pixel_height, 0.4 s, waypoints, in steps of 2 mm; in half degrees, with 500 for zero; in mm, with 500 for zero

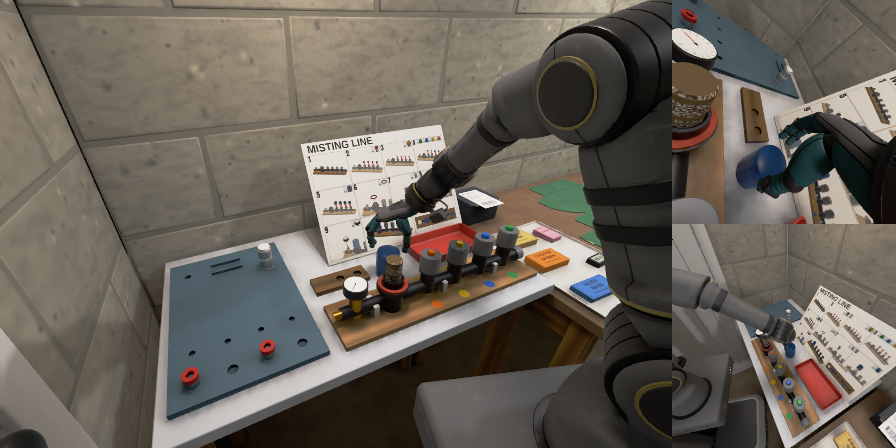R 106 379 562, 0 100 1, -92 0 40, 58, tips 13 4 105, 20 75 105, 5 75 105. Camera 1283, -1 50 87, 100 3 0

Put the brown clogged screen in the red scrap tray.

R393245478500500500490t500505500i500495500m500495500
